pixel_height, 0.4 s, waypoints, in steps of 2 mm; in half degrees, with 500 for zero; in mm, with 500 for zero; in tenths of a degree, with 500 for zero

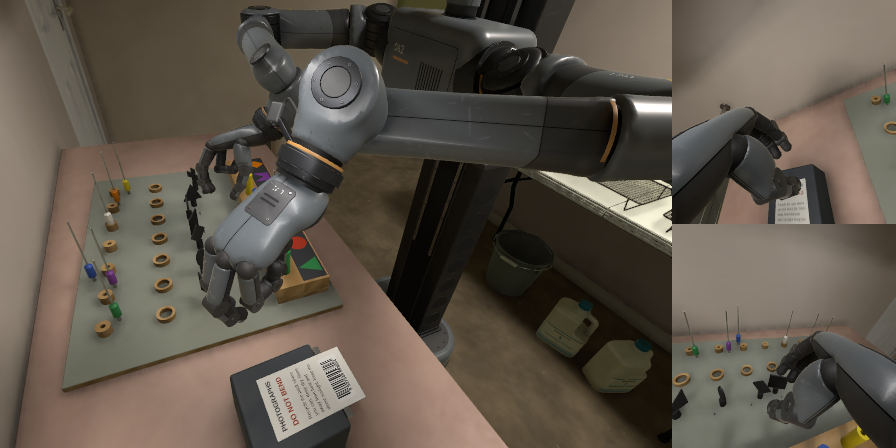R -181 359 553, -14 91 -40, -98 -6 21, 35, tips 17 21 123, 26 73 125, 6 73 125, -13 40 67. L -62 292 252, 0 100 0, 65 0 76, 35, tips 17 -21 124, 26 -73 125, 6 -72 125, -13 -40 66. Base. Camera 1315, 6 60 79, 100 -10 0

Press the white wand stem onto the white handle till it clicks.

R151188462475542506501t500500500i500500500m500500500r500501499 L252290511500500500501t500500500i500500500m500500500r500500500
